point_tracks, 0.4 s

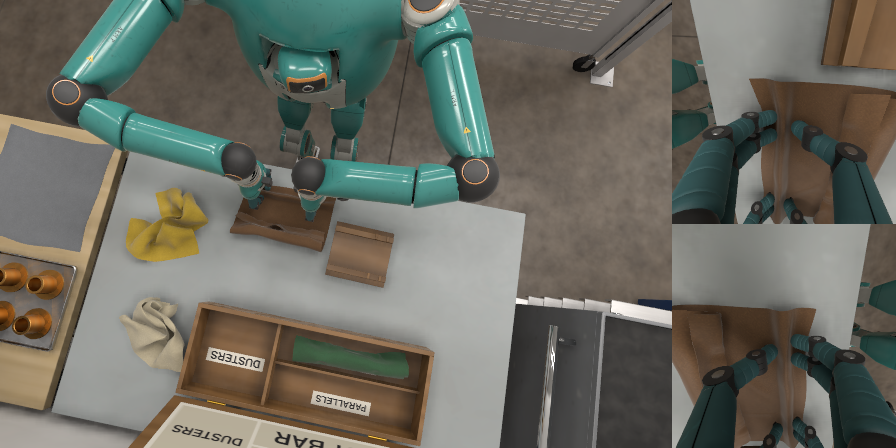R -192 -83 964, 0 17 99, 20 -97 16, 14, tips 0 -16 146, 12 15 146, -12 15 146. L -54 -54 959, -1 17 99, -21 96 -17, 15, tips 0 17 145, 12 -16 146, -12 -15 146. Base. Camera 1804, 0 -17 -99
0: (250.1, 177.3, 0.846)
1: (259.0, 197.0, 0.961)
2: (262.1, 184.5, 0.967)
3: (0.000, -0.016, 0.146)
4: (0.012, 0.015, 0.146)
5: (-0.012, 0.015, 0.146)
10: (311.6, 190.0, 0.841)
11: (312.4, 208.5, 0.956)
12: (315.4, 195.5, 0.962)
13: (0.000, 0.017, 0.145)
14: (0.012, -0.016, 0.146)
15: (-0.012, -0.015, 0.146)
base: (0.000, 0.000, 0.000)

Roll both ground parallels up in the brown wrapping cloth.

0: (249.6, 179.6, 0.847)
1: (259.1, 196.5, 0.963)
2: (261.0, 188.9, 0.967)
3: (0.000, -0.008, 0.146)
4: (0.012, 0.009, 0.146)
5: (-0.012, 0.008, 0.146)
10: (311.4, 192.7, 0.843)
11: (312.9, 208.3, 0.960)
12: (314.7, 200.2, 0.963)
13: (0.000, 0.009, 0.145)
14: (0.012, -0.009, 0.146)
15: (-0.012, -0.008, 0.146)
